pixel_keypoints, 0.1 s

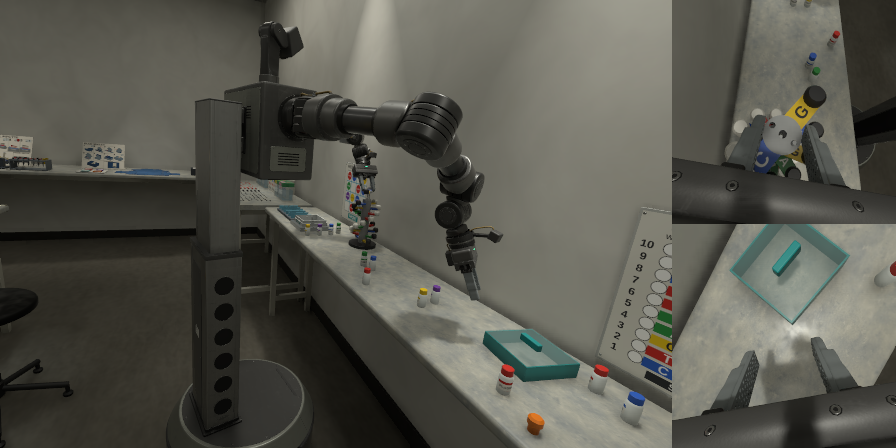R 357 171 854, 29 96 5, -43 18 -89, 58. L 149 -164 1537, 13 89 -44, -95 -1 -30, 41. Base. Camera 467, 9 -97 -24

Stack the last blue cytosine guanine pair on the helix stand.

L527415501526445502536446499
